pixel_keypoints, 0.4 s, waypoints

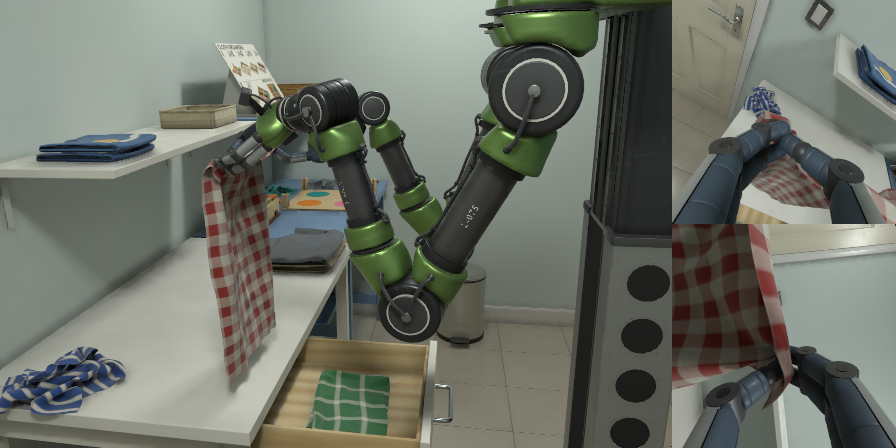R -145 -174 1259, -99 3 -13, 0 -96 -27, 0, tips 0 -3 145, 12 3 147, -12 4 147. L -194 -112 1041, -79 52 33, -8 -62 78, 0, tips 0 3 145, 12 -3 146, -12 -4 147. Base. Camera 1451, -3 -96 -28

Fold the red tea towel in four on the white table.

R487376498t500525484i500481489m500478488 L440348497390401497389410497t500475483i500520489m500521489 B498478500
